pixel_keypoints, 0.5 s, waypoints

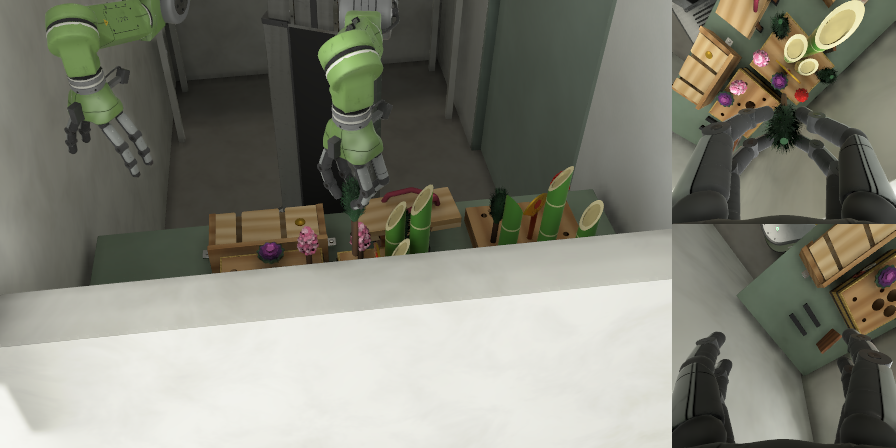R -417 -131 1408, 3 71 70, 88 32 -36, 126, tips 18 -74 147, 18 74 147, -18 74 147, -18 -74 147. L 30 -54 1271, 4 71 70, 73 46 -50, 23, tips 19 20 146, 18 -20 146, -18 -20 146, -18 20 146. Base. Camera 1188, -3 -71 -70

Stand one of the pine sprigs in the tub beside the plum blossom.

R258313500m500500500 L465413550474497549464485543t500493497i500512496m500512496r500489496 B500500500
